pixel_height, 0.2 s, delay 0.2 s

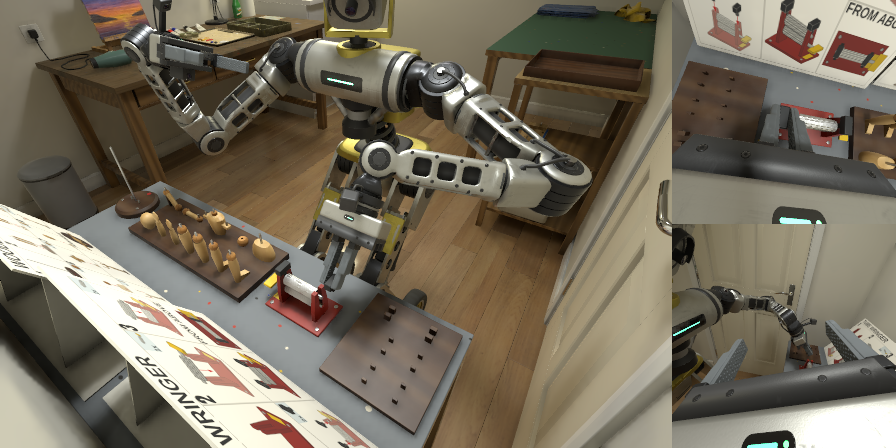R -218 181 695, 88 7 -47, -42 -37 -83, 110. L -21 448 400, -38 75 -53, -81 0 58, 13. Camera 558, -2 64 77, 100 3 0

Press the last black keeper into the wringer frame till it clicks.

R220062377 L316275110500500500487
